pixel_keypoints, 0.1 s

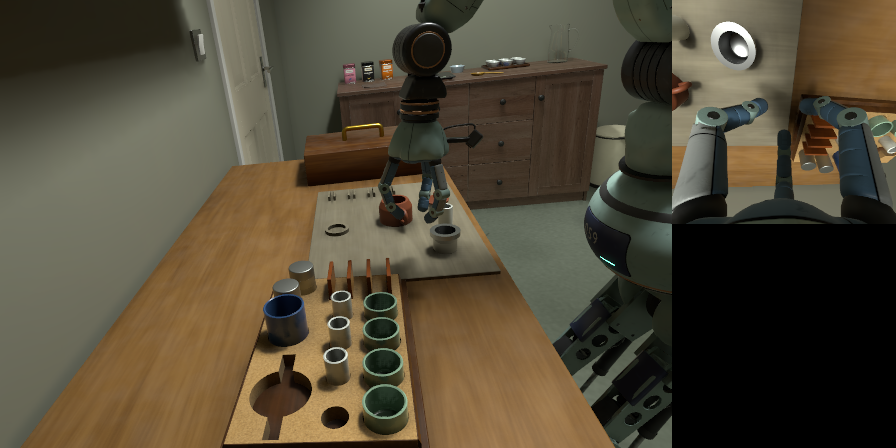R 136 -24 774, 4 93 37, -46 34 -82, 43, tips 0 -30 146, 25 14 146, -25 15 146. Base. Camera 437, -11 -90 -41

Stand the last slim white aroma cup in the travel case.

R591364558594457555583474554t500500500i500500500m500500500 B500500500
